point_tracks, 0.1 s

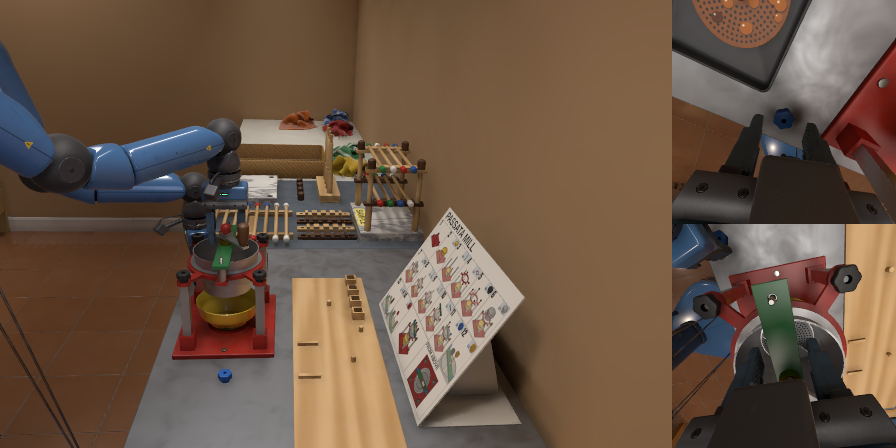R -241 28 1163, -4 93 37, 99 0 10, 52. L -355 119 1361, -4 93 37, 37 36 -86, 48. Base. Camera 683, 4 -93 -37
0: (223.8, 183.9, 1.118)
1: (209.2, 235.9, 1.159)
2: (242.4, 235.9, 1.167)
10: (194.9, 225.9, 1.317)
11: (199.5, 274.8, 1.332)
12: (195.7, 263.3, 1.391)
base: (0.000, 0.000, 0.000)

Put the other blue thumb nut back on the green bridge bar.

0: (223.6, 172.3, 1.109)
1: (209.0, 225.1, 1.150)
2: (242.5, 225.1, 1.158)
10: (194.9, 225.9, 1.317)
11: (199.5, 274.8, 1.332)
12: (195.7, 263.3, 1.390)
